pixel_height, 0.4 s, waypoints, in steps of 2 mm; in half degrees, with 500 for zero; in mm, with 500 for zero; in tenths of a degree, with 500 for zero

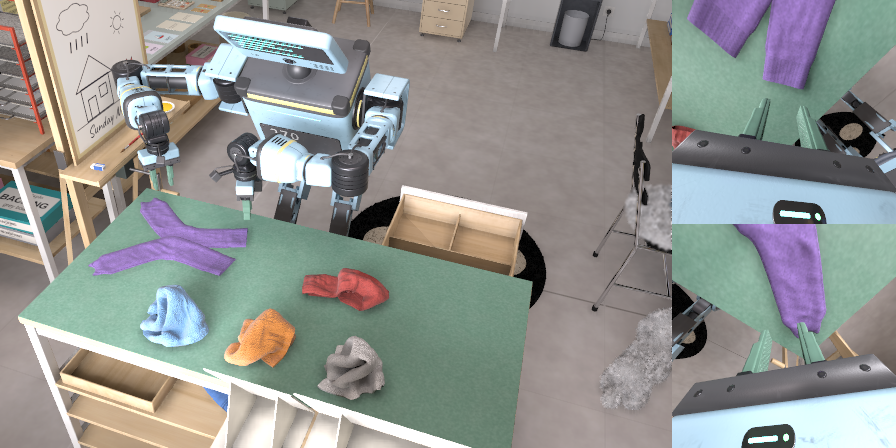R -491 1125 1579, -1 100 0, -85 -1 -52, 37. L -216 1118 1443, 0 100 -3, -4 3 100, 39. Base. Camera 2019, 2 63 78, 100 -4 0

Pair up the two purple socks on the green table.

R163189429499491501499 L234214431498507500500 B500500500
